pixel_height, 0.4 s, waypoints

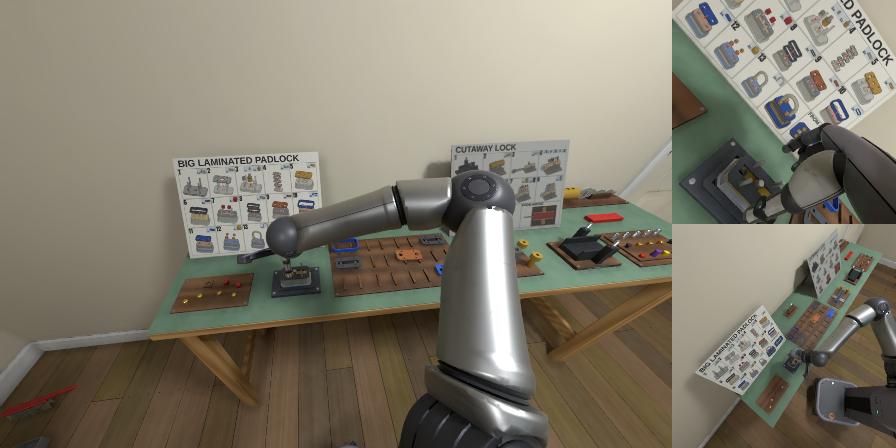R -119 451 389, -4 100 0, -12 0 99, 48, tips 13 -3 105, 12 79 106, 5 36 63, -8 33 55. Base. Head -32 40. Camera 543, 0 64 77, 100 0 0

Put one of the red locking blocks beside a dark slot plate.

R252269068501482497476t500518499i500482499m500500500r500500499 B500500500 E501500
